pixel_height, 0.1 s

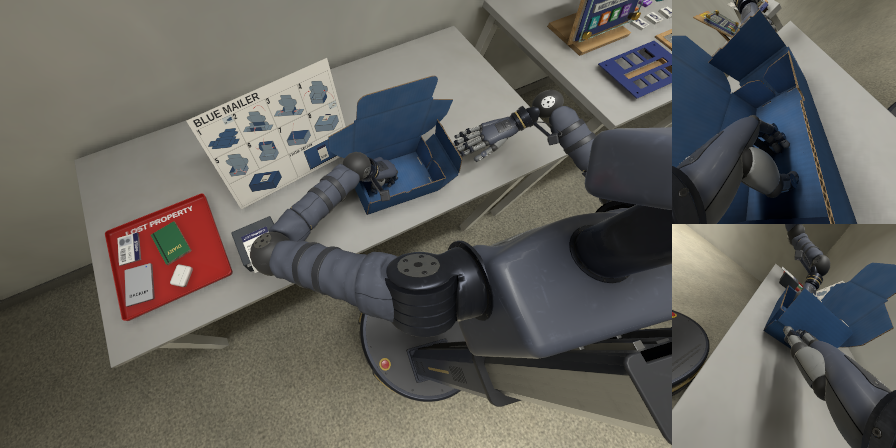R 454 832 584, -20 98 -5, -95 -20 -26, 30, tips 56 104 74, 27 144 97, 6 153 103, -18 144 98, -40 123 85. L 144 862 485, 0 100 0, -82 1 -57, 37, tips 15 -20 124, 21 -73 126, 4 -73 125, -13 -74 121, -27 -76 109. Base. Camera 880, -1 92 38, 100 1 0

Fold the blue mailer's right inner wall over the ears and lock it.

R485151056501502495500t500500500i500500500m500503496r500500500l501499501 L381187014500500500502t501501500i500498500m500500500l500500500 B500500500
